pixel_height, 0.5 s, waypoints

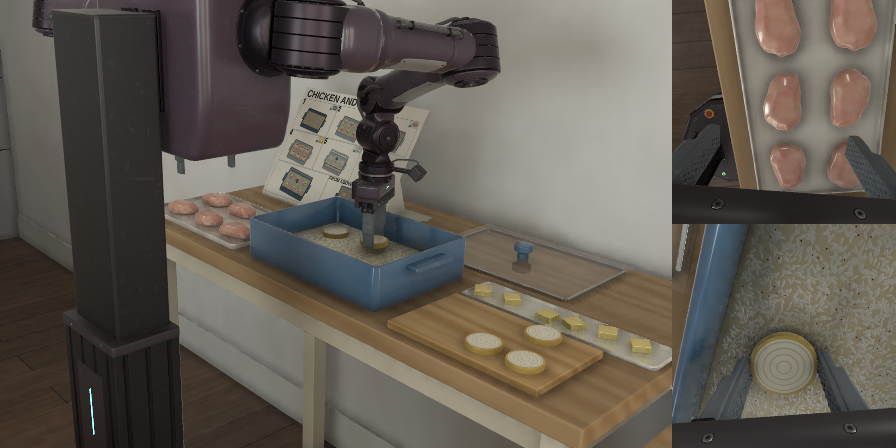R 88 508 1458, 0 100 0, -37 0 -93, 56. L -278 420 1667, 1 100 0, 84 -1 55, 110. Base. Camera 560, 1 31 95, 100 -2 0

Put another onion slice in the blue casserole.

R372240043500500500518 L206164140500501500500 B500500500
